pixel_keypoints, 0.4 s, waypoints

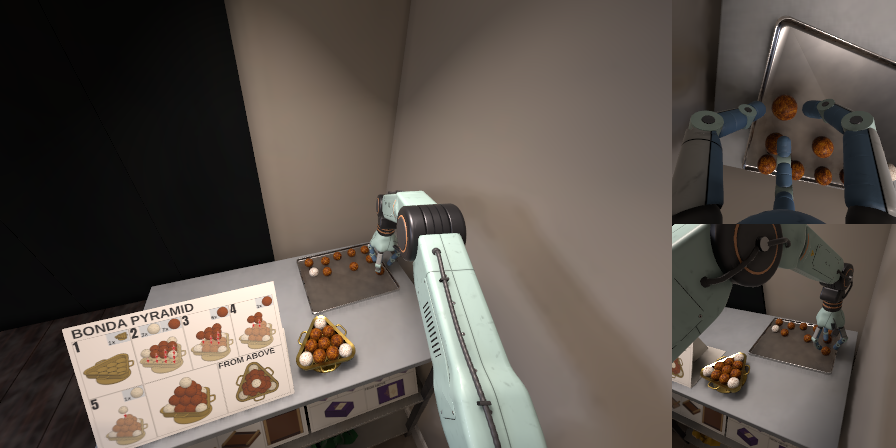R 169 146 952, 0 81 59, -99 7 -10, 47, tips 0 -31 146, 28 16 146, -28 16 147. Base. Camera 739, 0 -81 -59

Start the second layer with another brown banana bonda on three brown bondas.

R546529518550564516536566517t500506500i495497500m505497500 B500500500
